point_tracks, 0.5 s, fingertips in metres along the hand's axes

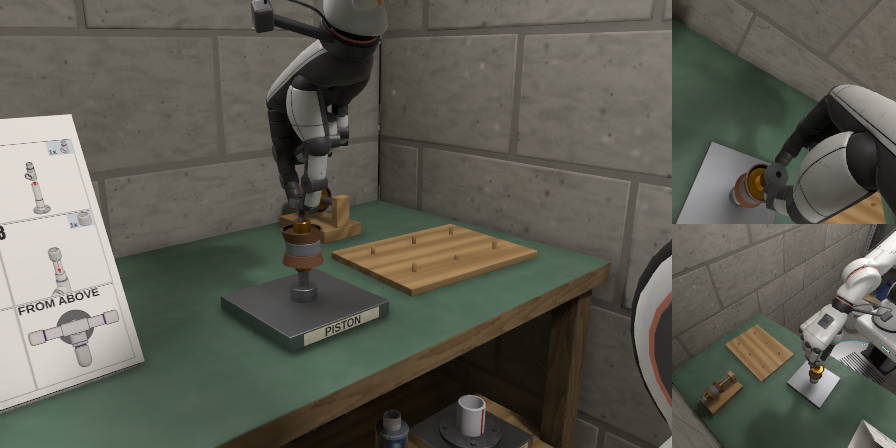R -43 -40 744, 0 96 28, -47 -25 85, 13, tips 22 42 176, 22 88 178, 9 64 89, -14 60 80, -31 59 73. Base. Camera 1095, -1 -96 -28
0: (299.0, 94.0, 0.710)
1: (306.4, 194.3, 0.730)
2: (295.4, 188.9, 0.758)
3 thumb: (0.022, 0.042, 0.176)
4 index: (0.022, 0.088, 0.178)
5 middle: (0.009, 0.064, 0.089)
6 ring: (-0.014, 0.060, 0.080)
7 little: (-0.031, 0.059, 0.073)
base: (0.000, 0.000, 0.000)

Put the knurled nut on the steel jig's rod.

0: (299.2, 102.7, 0.711)
1: (304.4, 201.3, 0.737)
2: (297.8, 197.8, 0.754)
3 thumb: (0.022, 0.052, 0.174)
4 index: (0.024, 0.078, 0.175)
5 middle: (0.009, 0.064, 0.090)
6 ring: (-0.015, 0.061, 0.079)
7 little: (-0.030, 0.059, 0.073)
